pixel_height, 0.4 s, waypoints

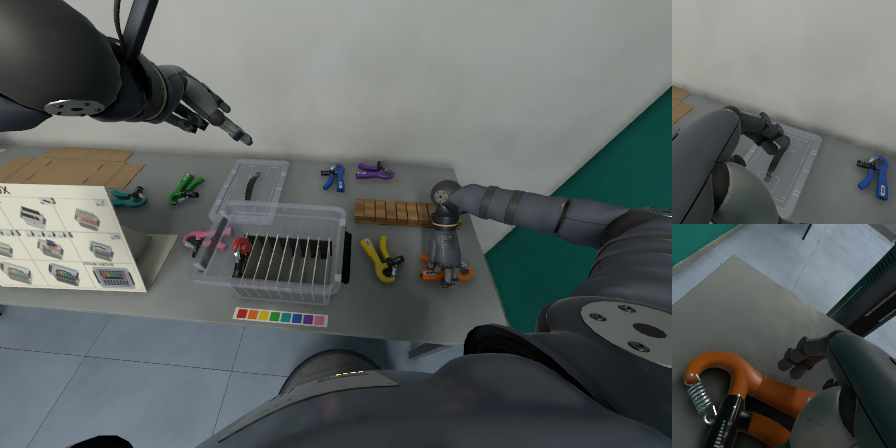R 309 596 280, 14 99 -1, -7 0 -100, 75, tips 15 2 124, 24 92 126, 6 92 125, -9 40 66, -21 39 60. L -170 197 348, 41 82 40, 62 8 -78, 75, tips 15 -2 124, 24 -92 125, 6 -92 126, -10 -40 66, -22 -39 59. Base. Camera 621, 0 81 59, 100 0 0

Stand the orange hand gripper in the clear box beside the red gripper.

R441268016500500500499t500502500i500498500m500498500r500500499l500500500 L230122423500500500501t500500500i500500500m500500500r500500500l500500500 B500500500
